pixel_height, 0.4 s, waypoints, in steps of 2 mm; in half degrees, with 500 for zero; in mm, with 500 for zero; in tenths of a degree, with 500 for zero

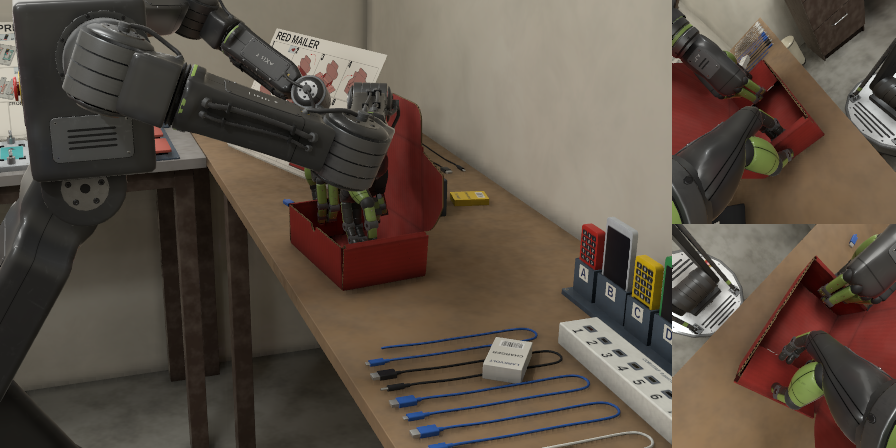R 46 602 1544, 21 84 -50, -30 54 78, 39, tips 15 24 123, 23 76 125, 6 78 124, -10 40 61, -21 39 55. L -29 627 1724, 0 100 1, -31 0 95, 3, tips 16 -40 122, 21 -59 124, 5 -57 123, -10 -43 56, -22 -42 51. Base. Camera 1471, 0 35 94, 100 1 0

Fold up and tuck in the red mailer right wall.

R365239434502500501480t501495501i501499501m500497501r500500503l500500503 L321215422500499500497t505466479i499518492m500515492r500500500l500500501 B500500500
